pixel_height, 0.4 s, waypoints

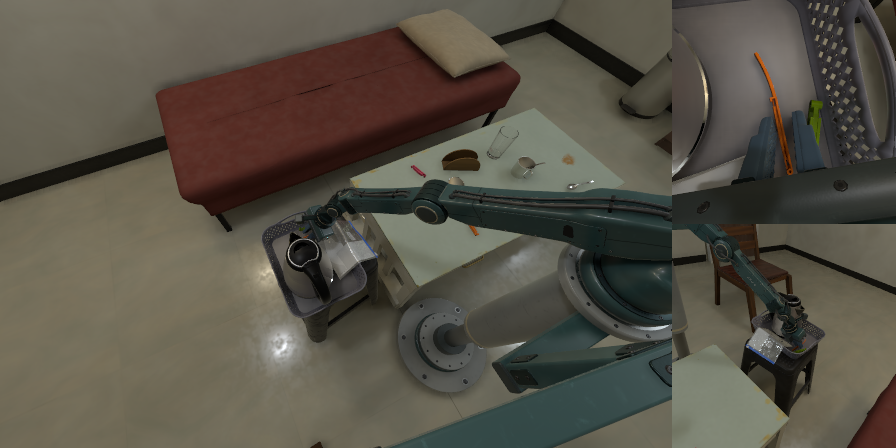R -100 878 440, -46 89 2, -42 -24 87, 17. Camera 947, 0 88 48, 100 0 0

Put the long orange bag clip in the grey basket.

R307232082500500499501
